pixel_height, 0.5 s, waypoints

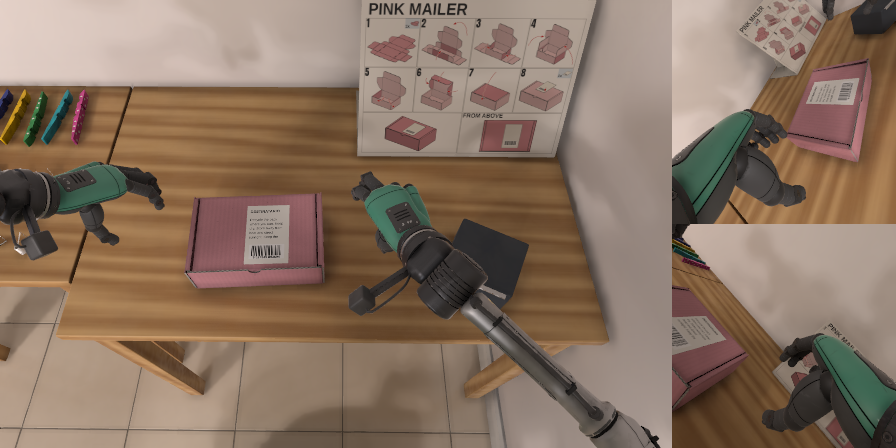R 55 618 355, -12 90 42, -37 -43 82, 70, tips 15 4 124, 23 89 126, 6 89 125, -10 40 66, -22 39 60. L -318 617 354, 10 99 4, -68 10 -72, 70, tips 15 -4 125, 21 -89 126, 4 -90 125, -12 -90 122, -27 -89 109. Base. Camera 781, 0 87 49, 100 0 0

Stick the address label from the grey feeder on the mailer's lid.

R371217164t500500500i500500500m500500500r500500500l500500500 L116223167497499501501t500500500i500500500r500500500l499498500 B500500500
